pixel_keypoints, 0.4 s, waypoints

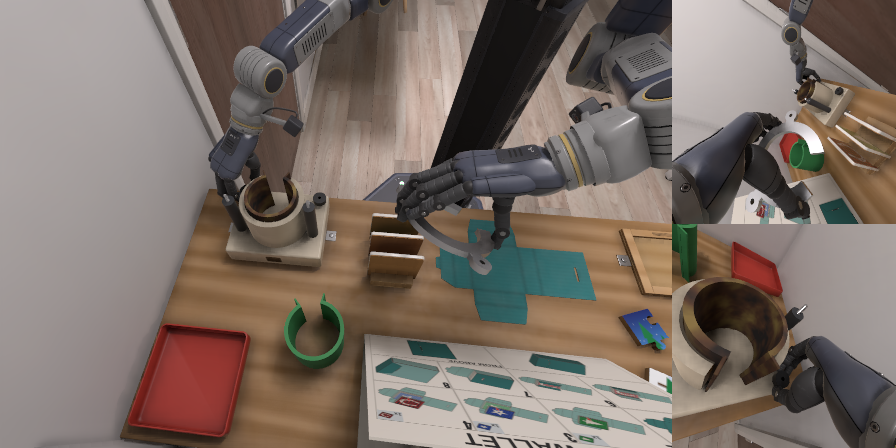R -187 -71 707, 3 50 87, -66 66 -36, 21, tips 15 29 124, 23 65 125, 7 66 125, -10 43 56, -22 42 51. L 146 -3 447, -32 71 63, 91 41 0, 96, tips 15 22 118, 22 -111 121, 4 -110 124, -13 -106 121, -27 -101 104. Base. Camera 640, -2 -50 -86

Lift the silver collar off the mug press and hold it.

R394392508416444503406455510t500513496i500494498m499493497r500500500l500500500 L665379498648521500568467500t496490503i498514504m501507501r501507501l500499499 B500500500
